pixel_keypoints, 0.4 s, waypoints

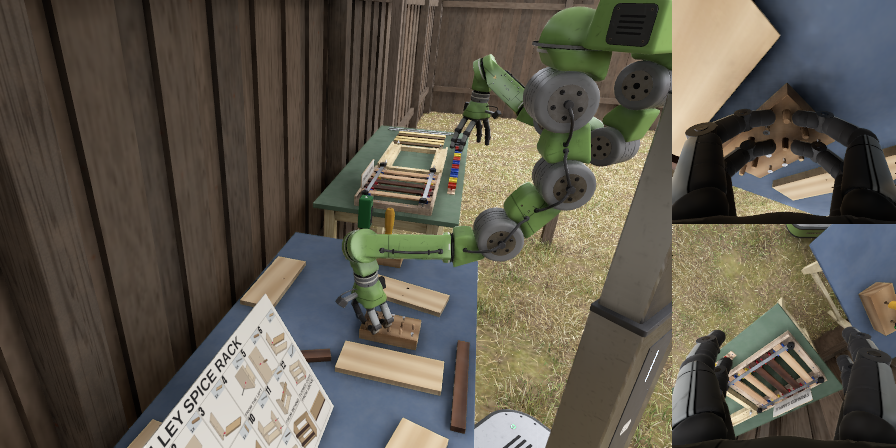R 474 -284 1600, -7 88 47, -79 24 -56, 126, tips 18 -74 147, 18 74 147, -18 74 147, -18 -74 147. L 99 265 1199, 16 85 51, -47 -39 79, 16, tips 18 15 130, 18 -16 130, -18 -16 131, -18 16 131. Base. Camera 790, 3 -90 -43

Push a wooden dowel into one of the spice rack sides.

R639328500 L531595498534643494538649503t500494500i500508500m500509500r500492500 B500500500
